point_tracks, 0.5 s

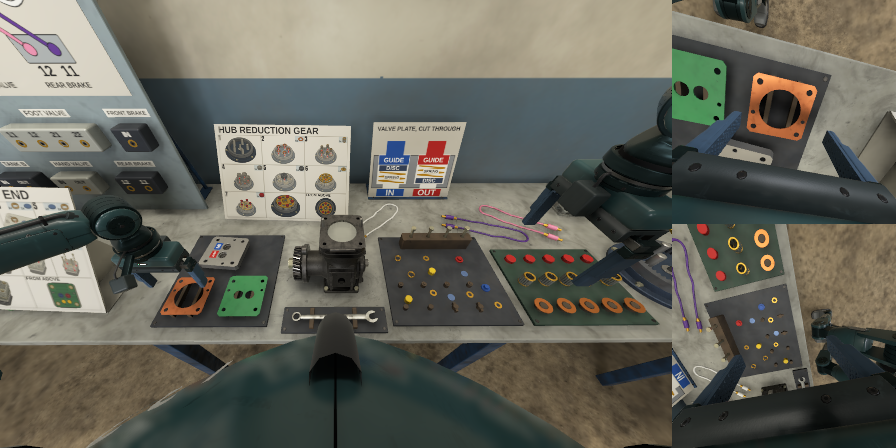R 348 33 354, 0 70 72, 1 72 -70, 110. L -373 134 524, 0 70 72, -100 0 0, 110. Base. Head 0 46. Camera 1324, 0 -70 -72
0: (625.7, 181.0, 0.268)
1: (529.6, 215.7, 0.399)
2: (588.0, 281.1, 0.309)
10: (144.2, 248.8, 0.438)
11: (147.7, 280.5, 0.524)
12: (203.4, 280.2, 0.524)
base: (0.000, 0.000, 0.000)
head: (-0.002, 0.800)

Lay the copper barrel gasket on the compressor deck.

0: (625.6, 181.0, 0.268)
1: (529.6, 215.7, 0.399)
2: (587.8, 281.1, 0.309)
10: (158.6, 263.5, 0.462)
11: (159.6, 291.4, 0.548)
12: (212.9, 291.2, 0.548)
head: (-0.003, 0.798)
